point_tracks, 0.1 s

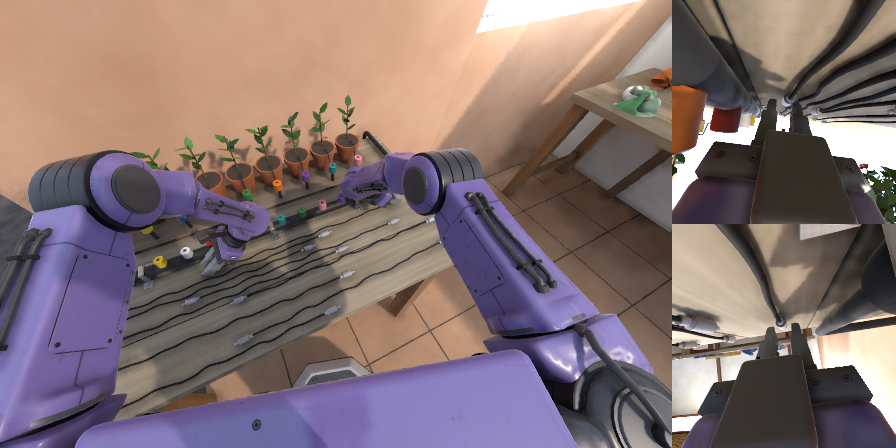R 204 -91 831, 70 11 71, -42 -74 52, 22. L -361 121 683, -69 65 33, 45 73 -51, 22. Base. Camera 656, 0 -57 -82
0: (373.9, 189.1, 0.746)
1: (397.5, 200.7, 0.820)
2: (390.9, 192.3, 0.842)
10: (230.7, 239.1, 0.644)
11: (208.8, 271.9, 0.672)
12: (206.2, 259.7, 0.694)
base: (0.000, 0.000, 0.000)

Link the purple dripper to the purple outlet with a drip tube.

0: (374.0, 190.5, 0.751)
1: (397.4, 201.8, 0.825)
2: (390.8, 193.5, 0.847)
10: (231.2, 240.0, 0.649)
11: (209.5, 272.4, 0.678)
12: (206.9, 260.3, 0.699)
